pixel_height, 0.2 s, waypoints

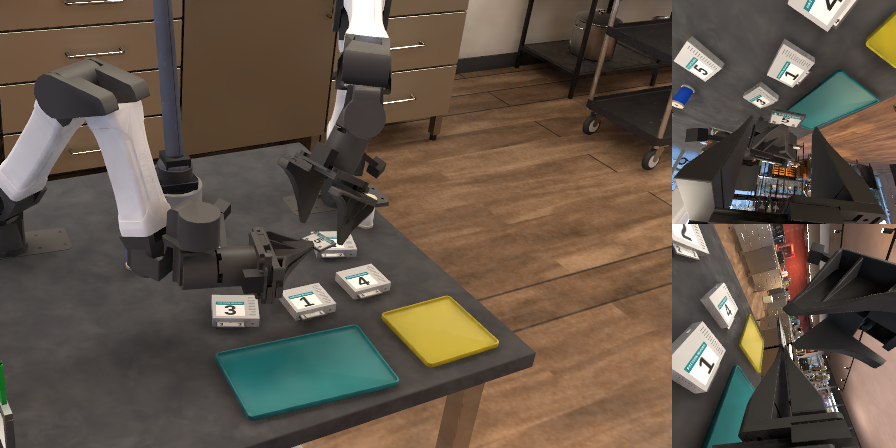R 37 738 1179, 96 0 28, 1 -100 0, 2. L 61 717 1203, -35 86 -38, 73 1 -68, 75. Camera 857, 6 51 86, 99 -11 0

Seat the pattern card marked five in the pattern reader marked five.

R297251119500501500498 L314221133501485502499
